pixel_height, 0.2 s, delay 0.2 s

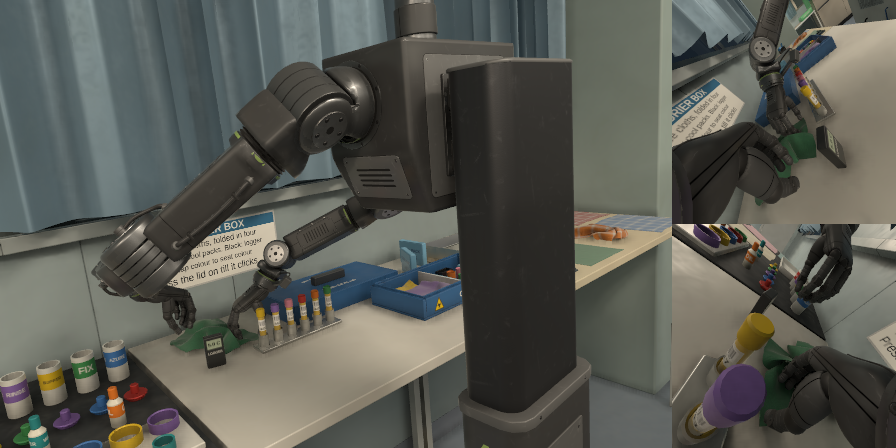R -254 455 1119, -1 100 0, -96 -1 -28, 35, tips 12 16 105, 18 64 105, 3 63 105, -11 63 102, -23 65 92. L -370 381 1008, 6 99 9, -56 11 -82, 14, tips 13 -26 104, 18 -53 105, 4 -53 105, -10 -53 102, -23 -55 92. Base. Camera 473, -2 19 98, 99 10 0

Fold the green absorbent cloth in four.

R249334013500500500501t500500500i500499500m500500500r500500500l500499500 L182326092500500500501t500500500i500500500m500500500r500500500l500500500
